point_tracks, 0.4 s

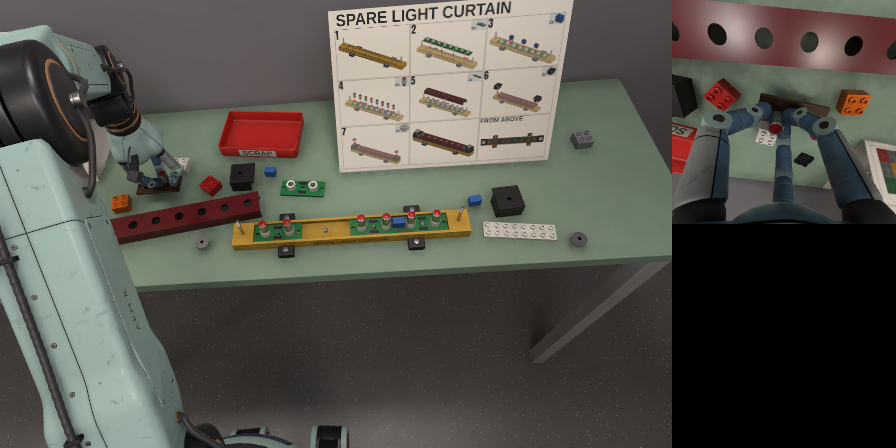R -347 -91 875, 7 52 85, -96 -19 20, 10, tips 0 -25 146, 6 3 147, -6 3 147. Base. Camera 722, -7 -52 -85
0: (132.0, 135.2, 0.773)
1: (166.7, 178.4, 0.872)
2: (153.6, 175.9, 0.878)
3: (0.000, -0.025, 0.146)
4: (0.006, 0.003, 0.147)
5: (-0.006, 0.003, 0.147)
base: (0.000, 0.000, 0.000)

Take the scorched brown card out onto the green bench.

0: (136.7, 138.8, 0.784)
1: (167.0, 181.3, 0.883)
2: (158.1, 179.6, 0.887)
3: (0.000, -0.019, 0.144)
4: (-0.004, -0.002, 0.141)
5: (0.003, -0.002, 0.142)
